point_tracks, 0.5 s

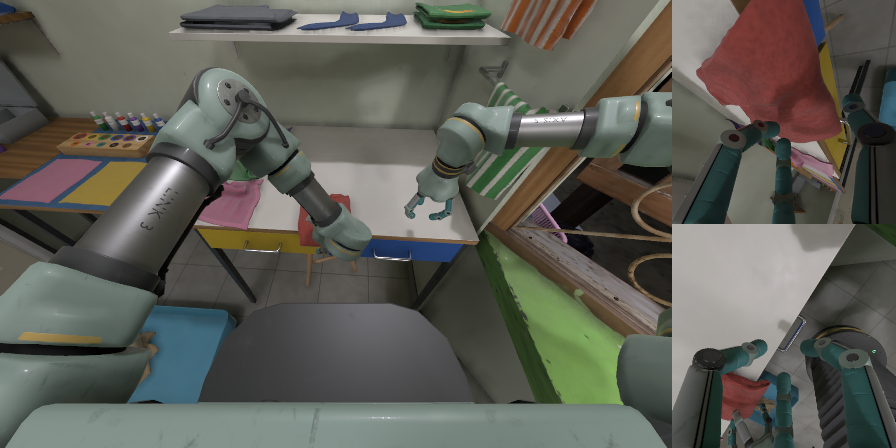R 230 -37 597, 0 53 85, -8 85 -53, 44, tips 0 -30 146, 26 15 146, -26 15 147. L -48 4 669, -30 -10 95, -3 100 9, 55, tips 0 79 148, 12 -7 147, -12 -7 147. Base. Head 0 50. Camera 1310, 0 -64 -77
0: (439.0, 177.8, 0.495)
1: (419.7, 199.7, 0.614)
2: (422.7, 219.3, 0.580)
3: (0.000, -0.030, 0.146)
4: (0.026, 0.015, 0.146)
5: (-0.026, 0.015, 0.147)
10: (330.2, 229.3, 0.555)
11: (318.5, 236.9, 0.672)
12: (319.2, 211.7, 0.665)
13: (0.000, 0.079, 0.148)
14: (0.012, -0.007, 0.147)
15: (-0.012, -0.007, 0.147)
base: (0.000, 0.000, 0.000)
head: (0.000, 0.872)

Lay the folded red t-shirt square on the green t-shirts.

0: (438.9, 177.8, 0.495)
1: (419.7, 199.7, 0.614)
2: (422.7, 219.3, 0.580)
10: (331.5, 231.1, 0.555)
11: (320.0, 238.6, 0.673)
12: (320.3, 211.4, 0.664)
13: (0.000, 0.090, 0.144)
head: (-0.002, 0.872)
